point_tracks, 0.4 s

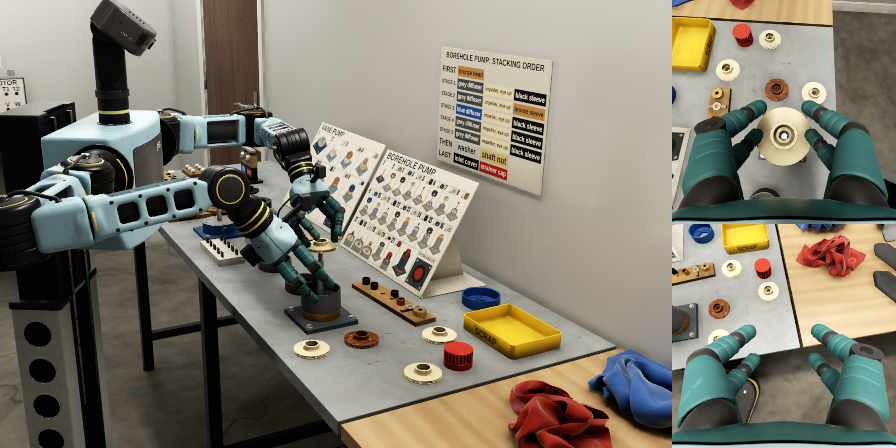R -38 93 1253, 61 68 41, 29 29 -91, 56, tips 19 -36 131, 19 36 131, -19 36 131, -19 -36 131. L -27 24 1611, 31 90 -30, -87 14 -47, 35, tips 19 26 131, 19 -26 131, -19 -33 132, -19 33 132. Base. Camera 708, 0 -95 -30
0: (264.7, 230.7, 1.204)
1: (306.0, 271.4, 1.288)
2: (318.2, 288.1, 1.219)
3: (0.019, -0.036, 0.131)
4: (0.019, 0.036, 0.131)
5: (-0.019, 0.036, 0.131)
6: (-0.019, -0.036, 0.131)
10: (305.1, 184.3, 1.647)
11: (310.7, 236.3, 1.598)
12: (333.6, 232.3, 1.624)
13: (0.019, 0.026, 0.131)
14: (0.019, -0.026, 0.131)
15: (-0.019, -0.033, 0.132)
16: (-0.019, 0.033, 0.132)
base: (0.000, 0.000, 0.000)

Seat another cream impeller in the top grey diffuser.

0: (264.6, 230.6, 1.204)
1: (305.9, 271.3, 1.288)
2: (318.2, 288.1, 1.218)
3: (0.019, -0.037, 0.131)
4: (0.019, 0.037, 0.131)
5: (-0.019, 0.037, 0.131)
10: (304.6, 195.6, 1.656)
11: (310.0, 247.8, 1.606)
12: (333.1, 243.6, 1.632)
13: (0.019, 0.026, 0.132)
15: (-0.019, 0.011, 0.113)
16: (-0.019, -0.011, 0.113)
